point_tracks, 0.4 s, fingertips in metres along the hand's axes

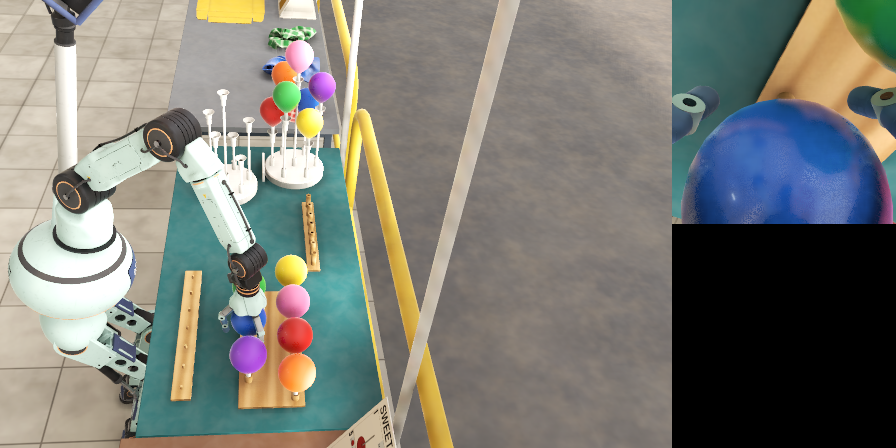R -237 280 1736, -8 76 65, 99 1 12, 96, tips 0 -57 147, 49 28 147, -47 27 146. Base. Camera 1435, 8 -76 -65
0: (246.9, 296.4, 1.658)
1: (225.3, 327.0, 1.729)
2: (268.7, 326.7, 1.743)
3 thumb: (0.000, -0.057, 0.147)
4 index: (0.049, 0.028, 0.147)
5 middle: (-0.047, 0.027, 0.146)
base: (0.000, 0.000, 0.000)

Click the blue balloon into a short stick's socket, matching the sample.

0: (246.9, 297.1, 1.660)
1: (227.9, 327.7, 1.732)
2: (266.4, 327.4, 1.744)
3 thumb: (0.000, -0.053, 0.147)
4 index: (0.043, 0.025, 0.147)
5 middle: (-0.039, 0.023, 0.146)
